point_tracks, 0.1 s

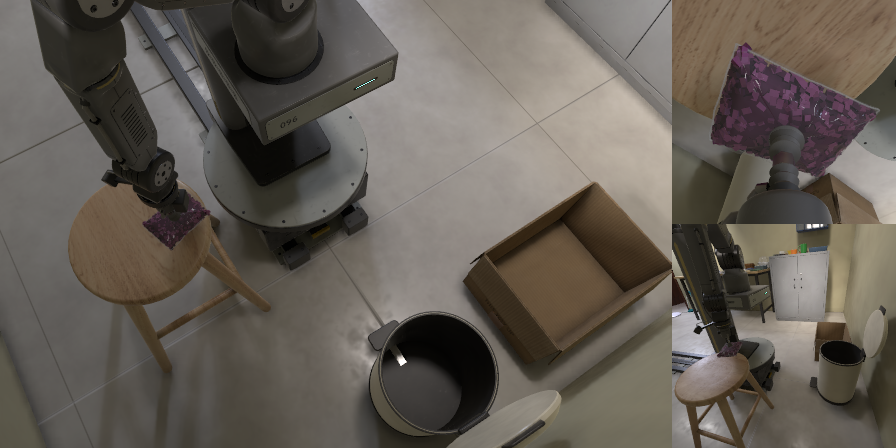R -315 -14 1028, -4 41 91, 4 -91 41, 0. Camera 1472, 0 -38 -92
0: (156.2, 186.6, 0.918)
1: (171.8, 220.5, 1.024)
2: (173.5, 211.2, 1.032)

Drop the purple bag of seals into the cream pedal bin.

0: (157.8, 186.3, 0.918)
1: (172.8, 221.2, 1.022)
2: (174.5, 211.9, 1.030)
